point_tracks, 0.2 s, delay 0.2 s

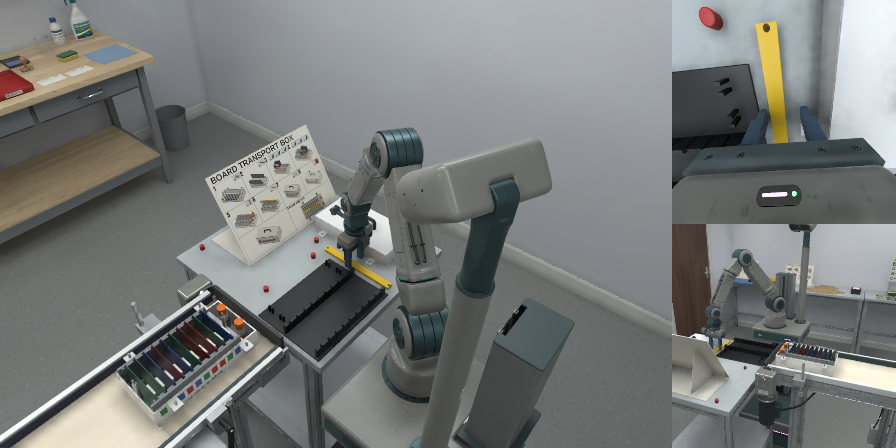R 56 109 1534, 0 76 65, 67 -49 57, 46. Base. Camera 1090, -1 -76 -65
0: (354.2, 229.2, 1.456)
1: (346.3, 264.1, 1.515)
2: (360.1, 252.8, 1.552)
base: (0.000, 0.000, 0.000)

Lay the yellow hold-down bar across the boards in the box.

0: (354.1, 230.0, 1.458)
1: (348.3, 263.1, 1.523)
2: (358.0, 255.2, 1.549)
